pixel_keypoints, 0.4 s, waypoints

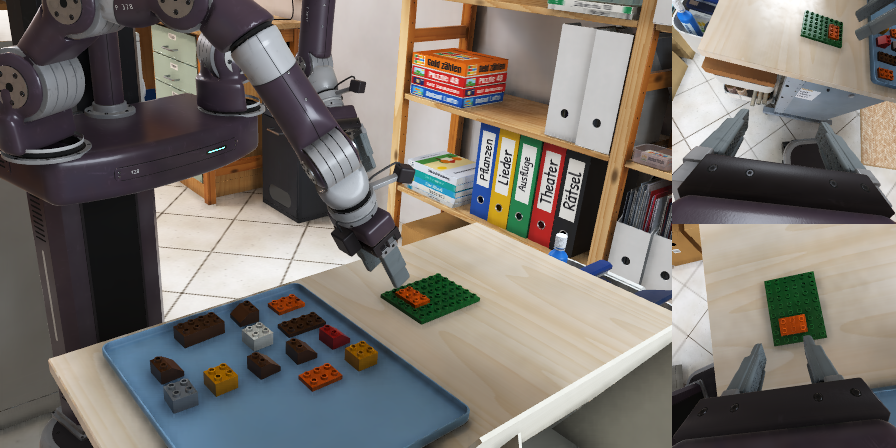R 76 67 1014, 38 69 62, 59 34 -73, 54. L 25 -111 1305, 32 94 -15, -79 17 -59, 94. Base. Camera 537, 4 -91 -41

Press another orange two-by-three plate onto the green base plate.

R486466514510549498521583486 L493332500489420500533410500 B500500500
